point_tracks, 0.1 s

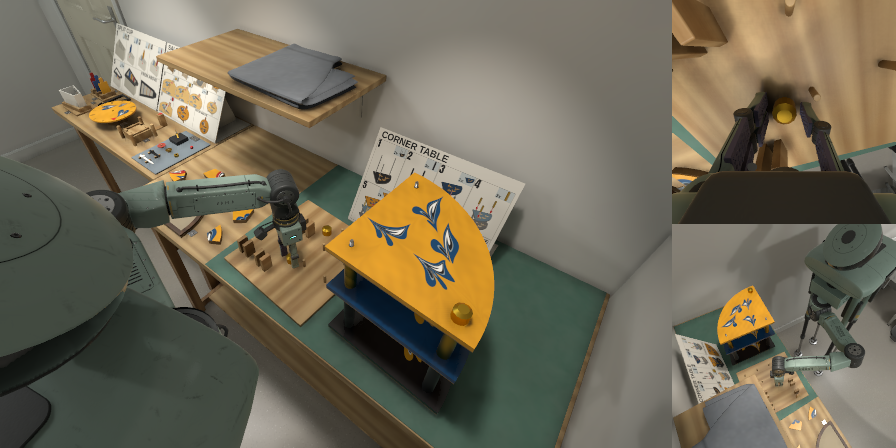R -125 89 1020, 0 70 72, 43 65 -63, 42. Base. Camera 1604, 0 -70 -71
0: (286.3, 225.1, 0.934)
1: (286.7, 247.2, 1.039)
2: (294.4, 262.6, 1.000)
base: (0.000, 0.000, 0.000)

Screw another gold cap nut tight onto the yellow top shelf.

0: (286.1, 225.7, 0.935)
1: (286.6, 247.6, 1.040)
2: (294.3, 263.0, 1.001)
